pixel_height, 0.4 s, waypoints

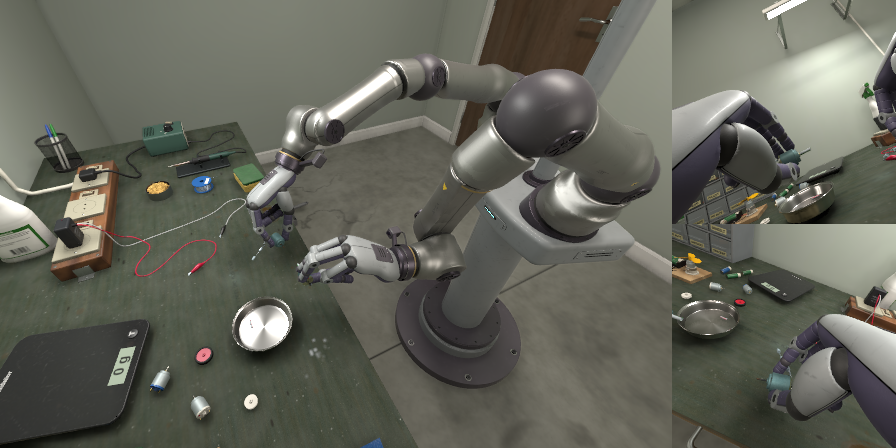R -133 470 463, 12 94 -32, -89 -4 -46, 0, tips 16 33 137, 24 67 138, 6 32 83, -11 27 72. L -48 424 325, -88 45 -16, 41 89 21, 15, tips 17 -36 137, 24 -67 137, 5 -67 137, -11 -28 70. Camera 524, 0 68 73, 100 0 0

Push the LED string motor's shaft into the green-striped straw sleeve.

R281228100501516498500t503510497i499490497m500500497r500500500 L304260100500500500485t502482494i500508497m500508497r500500501
